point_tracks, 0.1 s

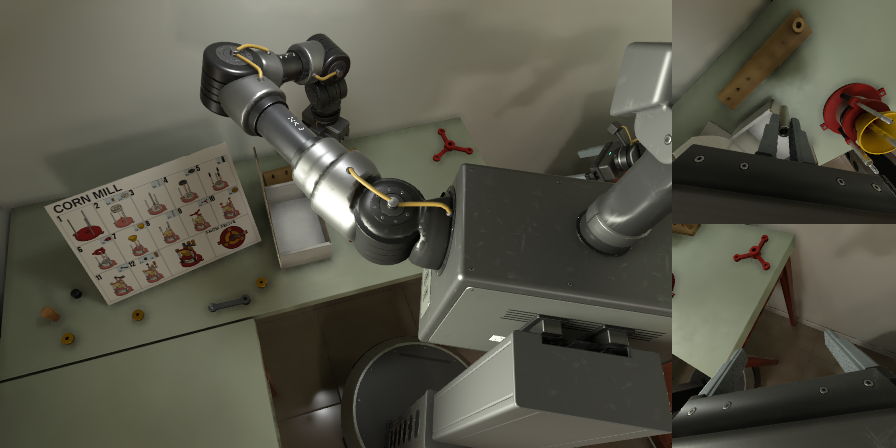R 659 -158 1252, -50 5 86, 63 -67 40, 108. L -28 -196 1182, -3 49 87, 82 51 -26, 15. Base. Camera 1128, 2 -50 -87
0: (619.2, 158.3, 1.148)
1: (564.1, 180.4, 1.226)
2: (583.3, 151.7, 1.277)
10: (324.7, 115.7, 1.077)
11: (329.7, 150.8, 1.177)
12: (318.9, 144.5, 1.186)
base: (0.000, 0.000, 0.000)

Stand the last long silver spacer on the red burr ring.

0: (619.4, 158.2, 1.148)
1: (564.2, 180.3, 1.226)
2: (583.5, 151.7, 1.278)
10: (346.5, 117.4, 1.050)
11: (349.5, 151.7, 1.152)
12: (339.5, 149.1, 1.156)
